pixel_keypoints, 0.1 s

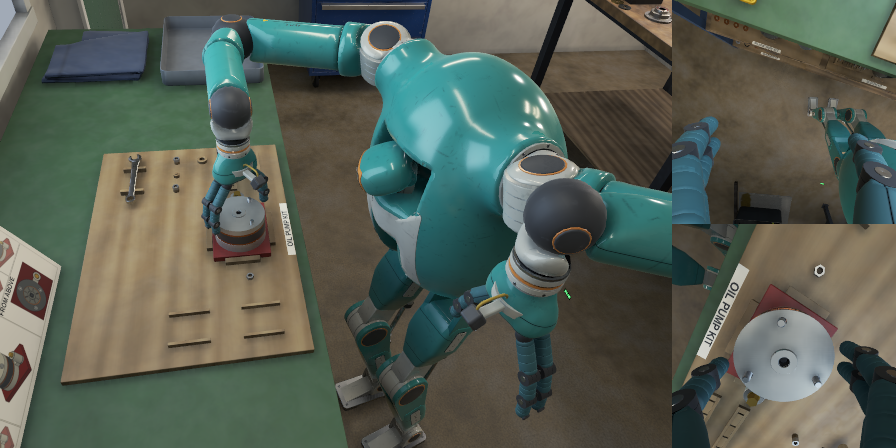R -196 -29 1054, -7 72 69, -69 46 -56, 112, tips 0 -66 146, 12 64 147, -12 63 147. L 196 161 656, -8 72 69, -43 -65 63, 126, tips 0 75 145, 12 -74 147, -12 -74 147. Base. Camera 822, 7 -72 -69

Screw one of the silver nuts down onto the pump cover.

R398392484428443488373489483t500500500i500500499m500501499 L686601500 B500500500
